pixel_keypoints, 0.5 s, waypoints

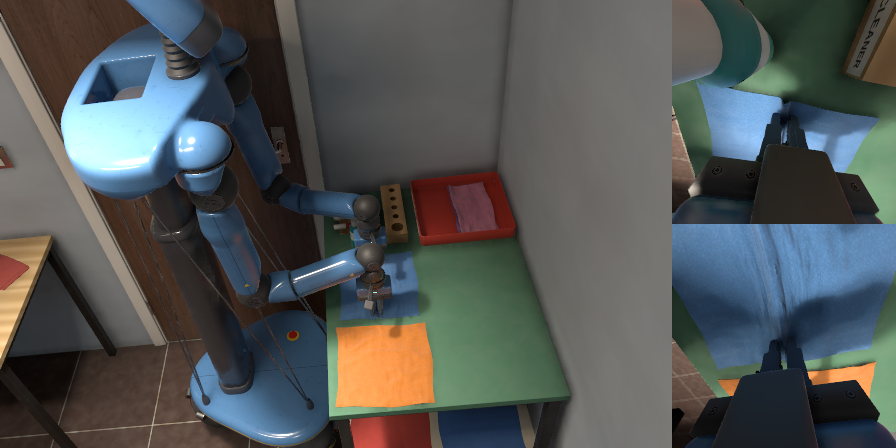R 116 245 1783, 11 71 69, 99 -10 -6, 13. L 113 114 1920, 11 71 69, 99 -10 -6, 12. Base. Camera 2217, -11 -71 -69

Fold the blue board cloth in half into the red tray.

R536586501535627500544626501 L532513500540554501532554500 B500500500
